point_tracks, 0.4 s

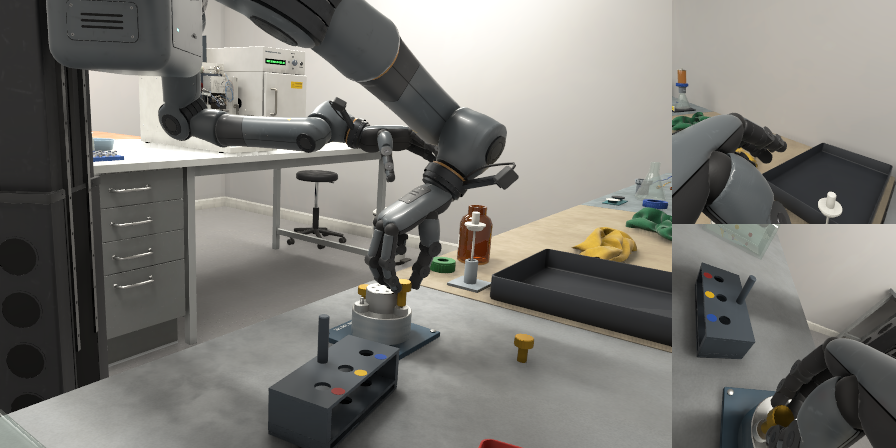R 95 78 794, -3 98 21, -95 4 -31, 15, tips 16 31 123, 25 63 124, 6 64 123, -13 41 63. L 159 -115 1131, 43 77 -47, -90 35 -25, 96, tips 17 13 122, 29 -106 123, 6 -107 125, -18 -107 121. Base. Camera 337, 4 -98 -21
0: (408.6, 194.1, 0.769)
1: (415.0, 278.5, 0.799)
2: (391.9, 280.2, 0.788)
3: (0.016, 0.031, 0.123)
4: (0.025, 0.063, 0.124)
5: (0.006, 0.064, 0.123)
6: (-0.013, 0.041, 0.063)
10: (386.9, 123.5, 1.188)
11: (389.6, 174.8, 1.117)
12: (440.5, 155.8, 1.146)
13: (0.017, 0.013, 0.122)
14: (0.029, -0.106, 0.123)
15: (0.006, -0.107, 0.125)
16: (-0.018, -0.107, 0.121)
base: (0.000, 0.000, 0.000)

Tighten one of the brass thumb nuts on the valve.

0: (406.3, 194.0, 0.768)
1: (407.5, 280.7, 0.788)
2: (394.3, 277.9, 0.798)
3: (0.020, 0.052, 0.116)
4: (0.024, 0.051, 0.120)
5: (0.006, 0.054, 0.121)
6: (-0.013, 0.041, 0.060)
10: (386.4, 123.4, 1.188)
11: (389.1, 174.7, 1.117)
12: (439.9, 155.6, 1.145)
